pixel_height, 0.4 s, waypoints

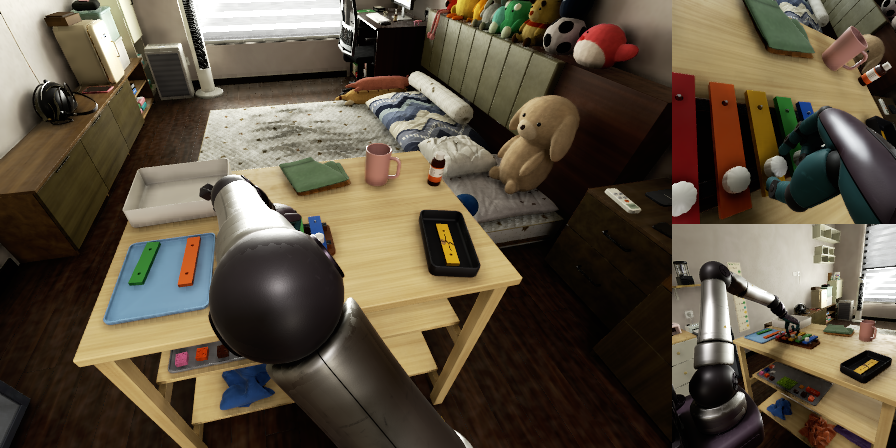R -135 548 551, 0 100 -2, 46 2 89, 17, tips 15 24 124, 15 69 126, 7 43 68, -10 40 60, -22 41 55. Camera 612, 0 67 75, 100 0 0

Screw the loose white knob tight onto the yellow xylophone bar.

R278241066502400501499t500499500m499500506r500500503l500499503
